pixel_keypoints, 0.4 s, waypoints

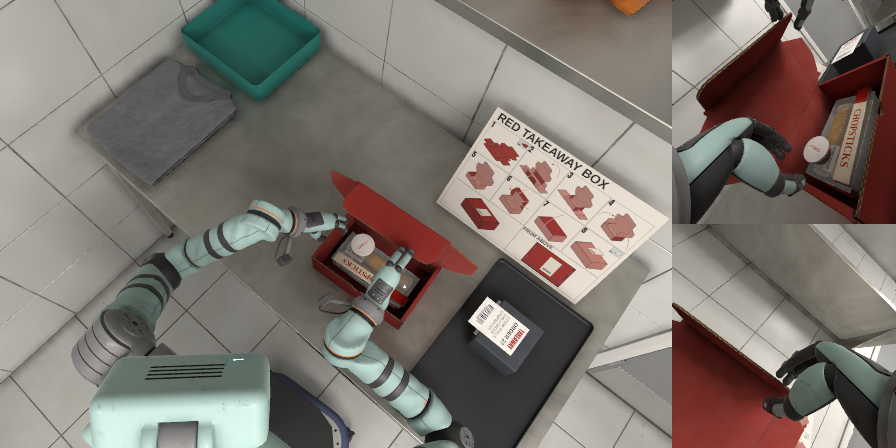R 126 69 992, 44 -42 79, 44 -67 -60, 27, tips 13 19 105, 18 59 105, 3 59 105. L -8 23 1142, 25 33 91, -91 41 10, 32, tips 13 -18 105, 18 -62 105, 4 -62 105. Base. Camera 1185, 1 -40 -92

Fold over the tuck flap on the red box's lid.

R575623495573584501587566511t500500499i500500500m500498500 L468451491484494482498479484t501488498i499509499m500506499 B500500500
